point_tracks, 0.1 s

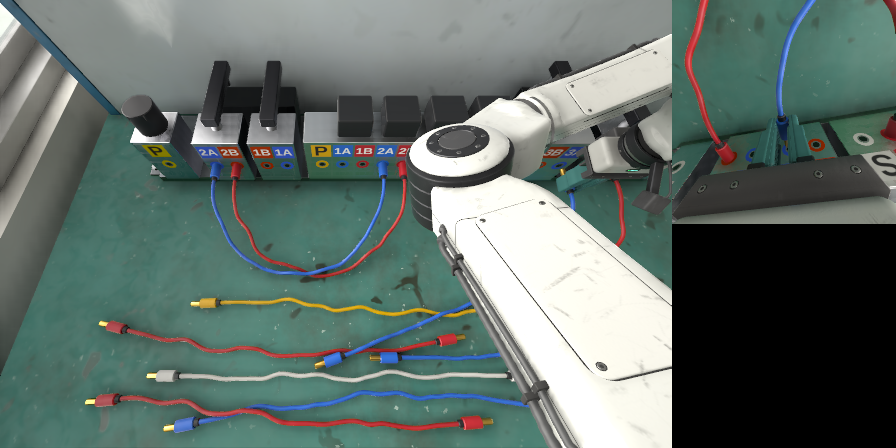R 446 -77 531, 0 26 97, -100 -1 0, 15. Base. Head 0 67. Camera 543, 0 -39 -92
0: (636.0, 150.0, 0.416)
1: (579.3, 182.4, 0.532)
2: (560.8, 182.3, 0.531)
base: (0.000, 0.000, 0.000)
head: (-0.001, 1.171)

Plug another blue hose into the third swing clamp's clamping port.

0: (633.4, 150.6, 0.418)
1: (573.7, 182.6, 0.534)
2: (563.1, 182.5, 0.534)
